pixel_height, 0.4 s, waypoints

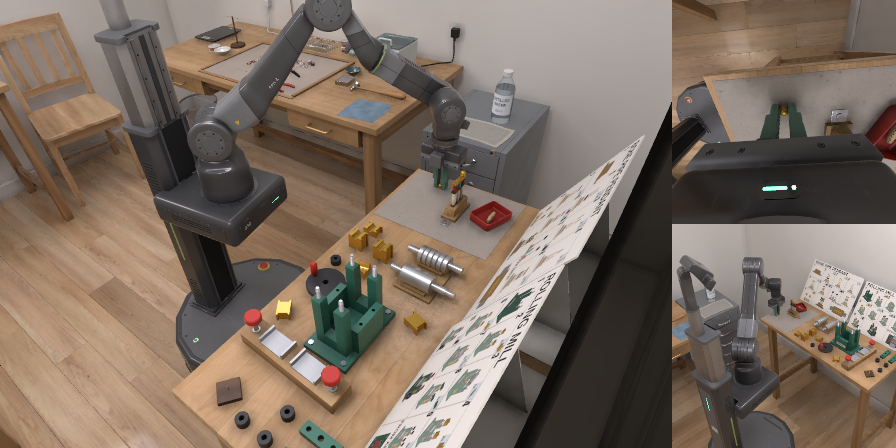R 235 739 1029, 0 100 0, 78 0 -62, 12. Base. Camera 753, -5 64 77, 100 7 0

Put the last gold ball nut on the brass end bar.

R447160116500460500488 B500500500
